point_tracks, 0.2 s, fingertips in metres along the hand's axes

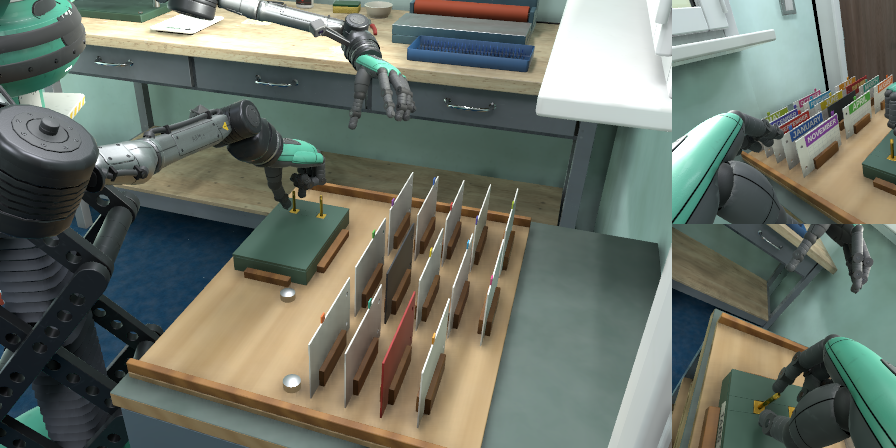R -64 -44 1063, 11 78 62, 65 -53 55, 10, tips 22 29 124, 21 65 126, 6 43 74, -10 40 67, -21 39 61. L 66 -193 1177, -10 99 -12, -58 4 81, 96, tips 15 12 123, 21 -106 124, 4 -106 125, -13 -107 122, -28 -104 102. Base. Camera 580, 0 -86 -52
0: (284.4, 132.8, 0.989)
1: (289.5, 200.6, 1.055)
2: (301.8, 191.4, 1.071)
3 thumb: (0.022, 0.029, 0.124)
4 index: (0.021, 0.065, 0.126)
5 middle: (0.006, 0.043, 0.074)
6 ring: (-0.010, 0.040, 0.067)
7 little: (-0.021, 0.039, 0.061)
10: (377.9, 53.8, 1.192)
11: (352.2, 122.2, 1.224)
12: (392.5, 111.1, 1.130)
13 thumb: (0.015, 0.012, 0.123)
14 index: (0.021, -0.106, 0.124)
15 middle: (0.004, -0.106, 0.125)
16 ring: (-0.013, -0.107, 0.122)
17 little: (-0.028, -0.104, 0.102)
base: (0.000, 0.000, 0.000)

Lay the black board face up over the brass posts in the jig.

0: (284.4, 130.2, 0.986)
1: (289.4, 198.3, 1.053)
2: (301.8, 189.1, 1.069)
6 ring: (-0.010, 0.040, 0.066)
7 little: (-0.021, 0.039, 0.060)
10: (377.8, 53.8, 1.192)
11: (352.2, 122.2, 1.224)
12: (392.5, 111.1, 1.130)
